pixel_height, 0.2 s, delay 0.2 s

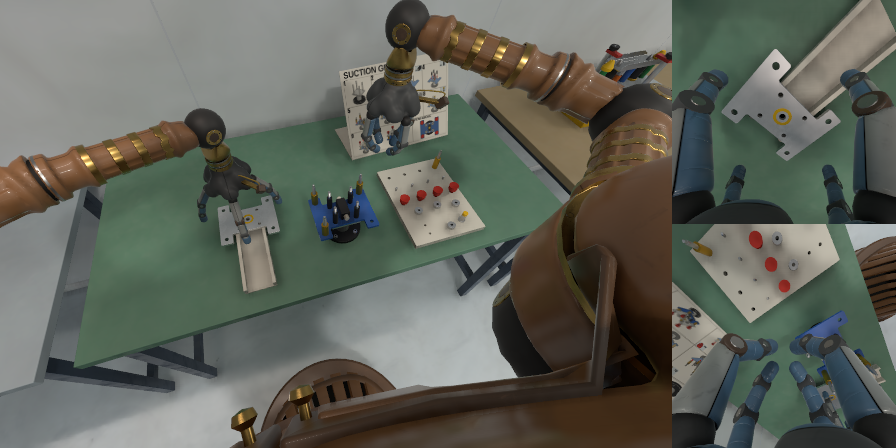R 133 521 608, 0 100 1, -88 0 -47, 31, tips 0 -26 179, 25 0 179, 0 25 179, -25 0 179. L -280 677 506, 0 100 0, 30 0 -95, 195, tips 0 110 179, 110 0 179, 0 -110 179, -110 0 179. Camera 769, 0 83 55, 100 0 0

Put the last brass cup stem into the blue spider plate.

R409138221500475500500t500500500i500500500m500500500r499500500 L242208087501500500500t500500500i500501500m500500500r500500500
